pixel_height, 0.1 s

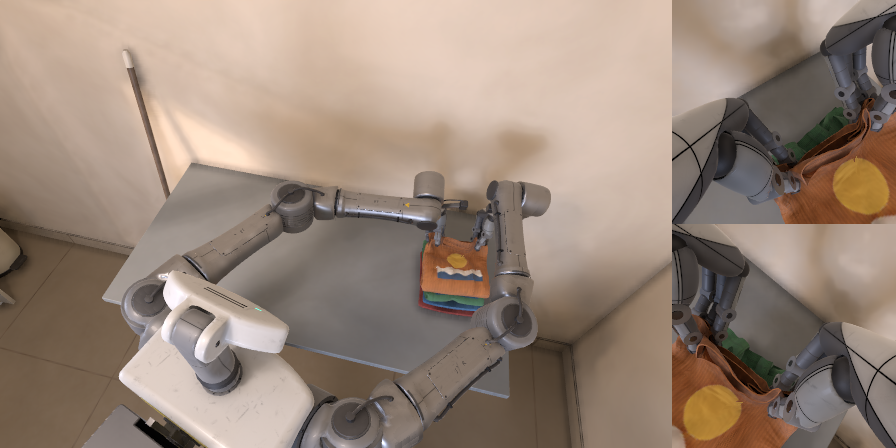R 423 977 697, -21 90 -38, -6 37 92, 1, tips 16 38 135, 25 54 136, 2 56 137, -11 50 131. L 311 976 712, 11 90 -42, -29 -37 -88, 1, tips 16 -38 136, 26 -56 136, 1 -56 136, -11 -46 129. Base. Camera 1104, 1 79 62, 100 -1 0

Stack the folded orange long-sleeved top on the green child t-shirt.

R475243118500500500499t505540480i494477489m503486492r500501500 L436239119500500500499t506459480i492524488m505513493r500500500 B500500500
